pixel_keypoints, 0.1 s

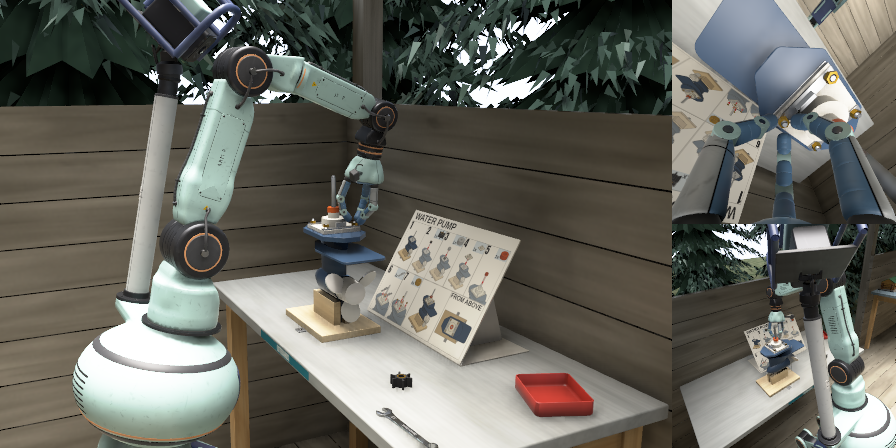R 48 -18 1671, -19 95 25, -64 -32 70, 18, tips 0 -17 147, 15 9 147, -14 8 147. Base. Camera 1313, 0 -98 -20

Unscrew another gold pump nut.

R529416500521491495517484505t500500500i501500500m500501500 B500500500
